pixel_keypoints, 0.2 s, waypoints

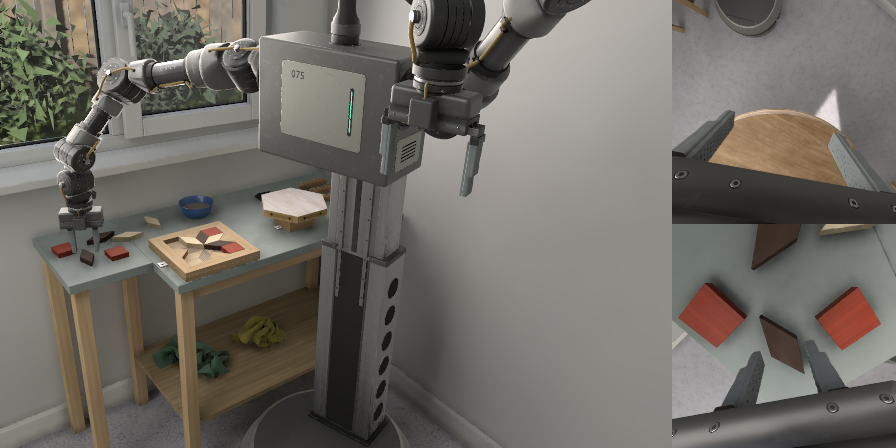R -723 68 1721, -6 90 43, 97 -6 24, 49. L 124 -68 826, -6 90 43, 83 28 -47, 110. Base. Camera 892, 6 -90 -43

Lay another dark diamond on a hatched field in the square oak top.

R245477500238535500263532500 L599298500 B500500500
